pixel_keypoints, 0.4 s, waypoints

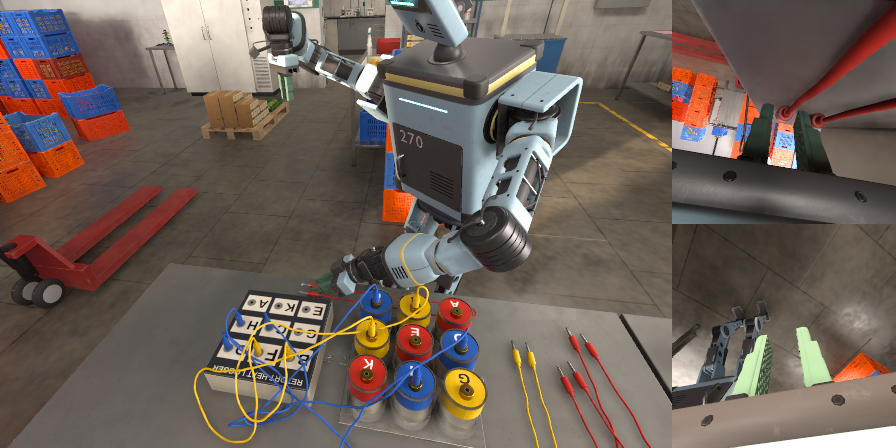R -156 -414 1058, 5 82 57, -57 -45 69, 26. L -50 177 953, -79 37 48, -20 59 -78, 22. Base. Camera 710, -4 -81 -58

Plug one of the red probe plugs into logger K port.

R446246500454310500448306500 L516571500481593509483585491 B500500500
